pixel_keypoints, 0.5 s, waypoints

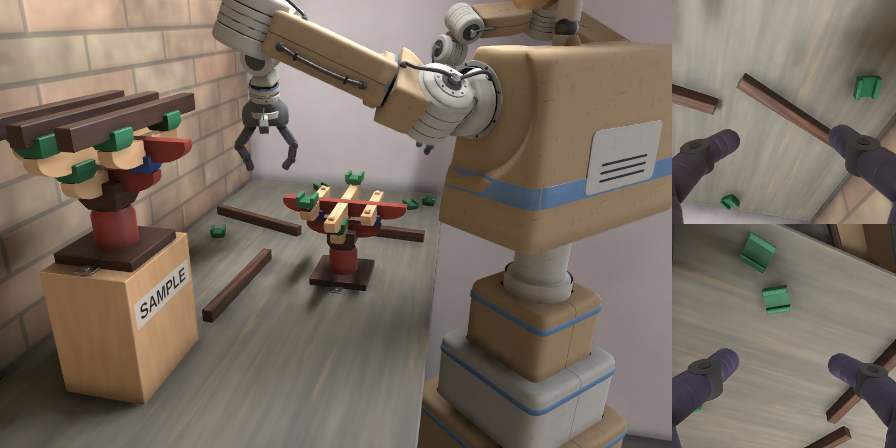R 225 -202 1345, -20 92 35, 11 37 -92, 59, tips 0 -38 146, 0 37 146. L -145 -128 1119, -3 80 60, -99 4 -11, 58, tips 0 38 146, 0 -37 146. Base. Camera 487, 1 -93 -37

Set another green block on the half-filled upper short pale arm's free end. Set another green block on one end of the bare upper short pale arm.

R597344534593405537590417534t500500500i500501500 L389383555374455551413453552t500500500i500500500 B500500499
